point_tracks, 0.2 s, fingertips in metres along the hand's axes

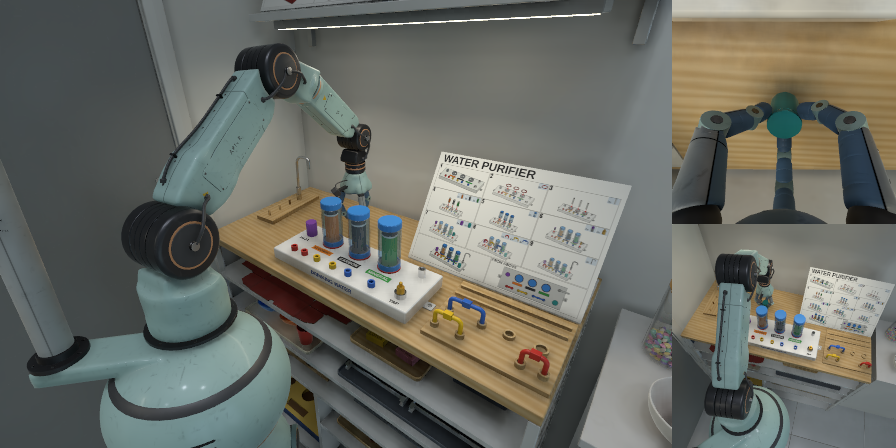R 66 -25 1156, 6 87 48, -32 -44 84, 31, tips 0 -23 146, 20 12 146, -21 12 146. Base. Camera 591, -5 -88 -48
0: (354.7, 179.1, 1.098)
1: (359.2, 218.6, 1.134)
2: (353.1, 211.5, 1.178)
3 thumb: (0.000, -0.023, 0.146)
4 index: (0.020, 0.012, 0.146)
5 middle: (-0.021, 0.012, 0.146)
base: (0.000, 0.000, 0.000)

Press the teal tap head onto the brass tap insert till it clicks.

0: (354.2, 169.0, 1.073)
1: (357.8, 208.7, 1.116)
2: (353.4, 203.9, 1.146)
3 thumb: (0.000, 0.000, 0.135)
4 index: (-0.005, -0.003, 0.131)
5 middle: (0.007, -0.005, 0.129)
